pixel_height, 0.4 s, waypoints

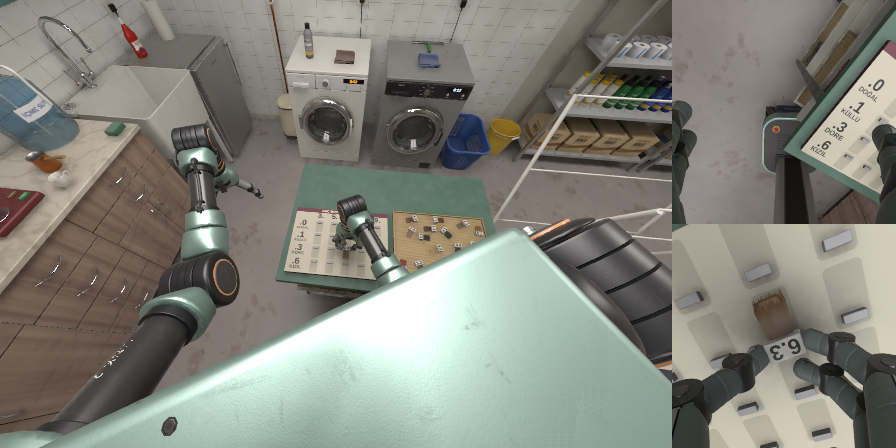R 44 781 351, -1 100 -6, -92 1 39, 19, tips 0 -19 145, 12 20 147, -12 14 145. L -312 578 408, 0 100 0, 91 0 41, 126, tips 0 75 145, 12 -74 147, -12 -74 147. Base. Head -24 60. Camera 830, 0 87 50, 100 0 0

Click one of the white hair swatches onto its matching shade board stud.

R346247035499500501486t500504498i500494498m500501500 L236202252 B500500500
